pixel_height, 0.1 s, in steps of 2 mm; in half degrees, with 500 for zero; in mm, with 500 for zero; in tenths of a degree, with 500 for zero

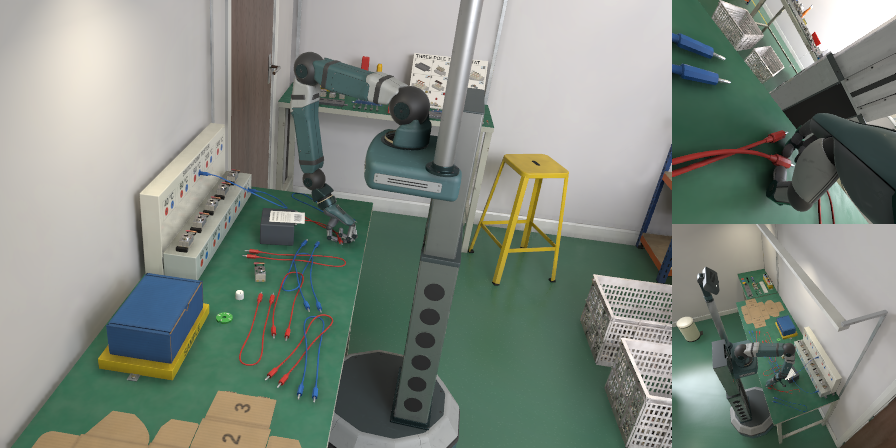R 99 1028 1794, -5 97 -24, 98 0 -22, 8, tips 17 29 106, 19 59 106, 6 44 66. Base. Camera 1824, 4 47 88, 100 -8 0

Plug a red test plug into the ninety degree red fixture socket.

R340243398500500500501t500502499i500503502m500500500 B500500500
